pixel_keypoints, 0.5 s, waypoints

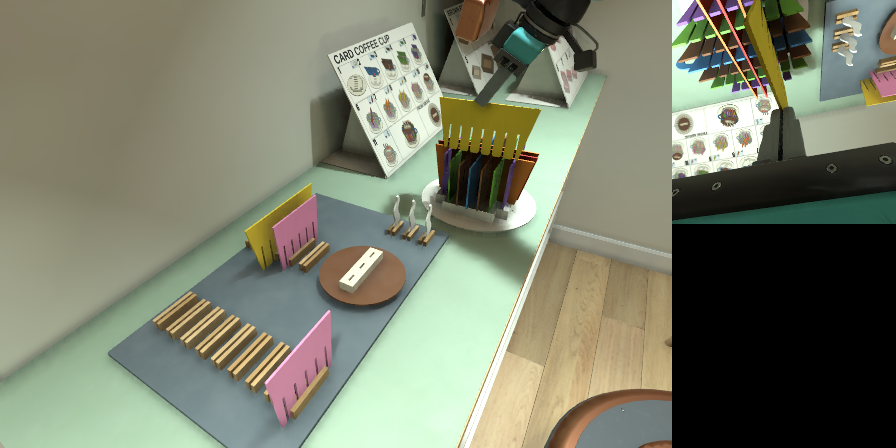R 255 -218 691, -37 57 73, -54 51 -67, 2. Camera 462, -5 -82 -57

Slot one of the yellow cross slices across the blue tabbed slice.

R689270550643353541640357547
